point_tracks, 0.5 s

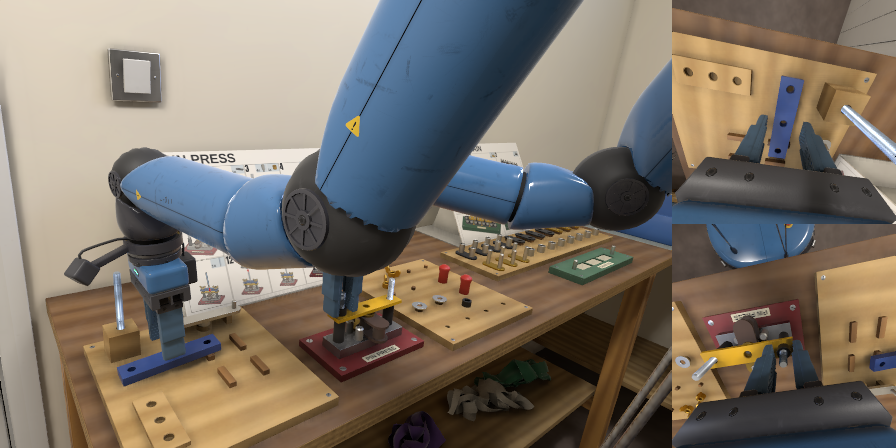R 7 121 674, -7 95 30, -79 13 -60, 26. L -232 156 610, -2 94 34, -61 -28 74, 46. Base. Camera 1204, 7 -95 -30
0: (346.3, 227.4, 0.639)
1: (351.4, 299.3, 0.688)
2: (327.8, 306.4, 0.661)
10: (155.0, 257.0, 0.569)
11: (158.0, 326.7, 0.634)
12: (173.7, 349.1, 0.585)
base: (0.000, 0.000, 0.000)

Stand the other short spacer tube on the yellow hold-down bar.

0: (371.3, 193.1, 0.647)
1: (375.9, 266.2, 0.698)
2: (350.5, 272.6, 0.667)
10: (155.1, 256.9, 0.569)
11: (158.1, 326.6, 0.634)
12: (173.8, 349.1, 0.585)
